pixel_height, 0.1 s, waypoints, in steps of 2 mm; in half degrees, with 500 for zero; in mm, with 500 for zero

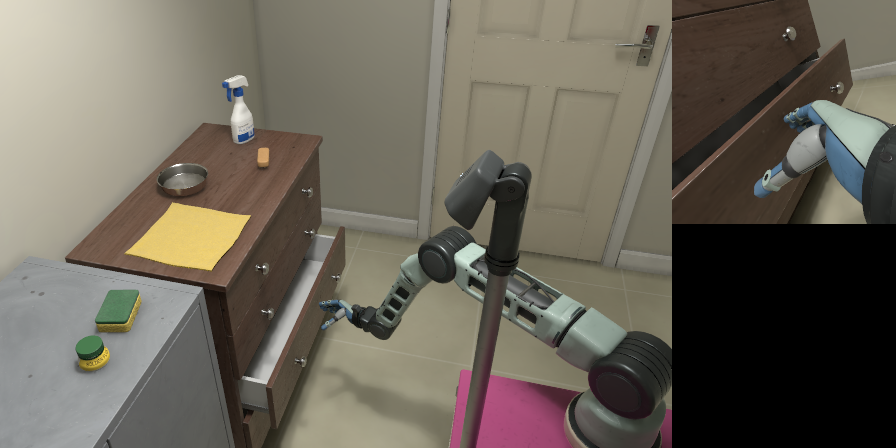R -69 1330 1363, -92 38 -7, -8 0 100, 81, tips 13 -11 103, 18 89 104, 3 89 105, -11 90 102, -24 88 86. Camera 1759, -1 58 81, 100 2 0

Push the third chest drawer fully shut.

R313315209500500499500t500500500i500500500m500500500
